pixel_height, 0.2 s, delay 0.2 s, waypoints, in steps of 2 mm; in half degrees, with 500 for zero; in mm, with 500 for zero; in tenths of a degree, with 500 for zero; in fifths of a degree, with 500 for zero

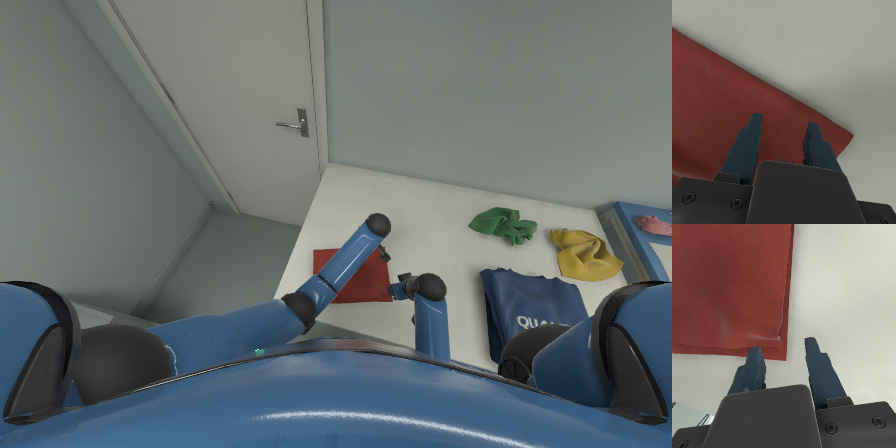R 211 775 230, -11 96 28, 97 4 25, 42. L 98 762 395, -10 97 23, 92 0 38, 43. Base. Head 0 57. Camera 1652, 0 84 54, 100 0 0

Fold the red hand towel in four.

R394288435499510504500 L372244439500518507503 B500500500 E501500
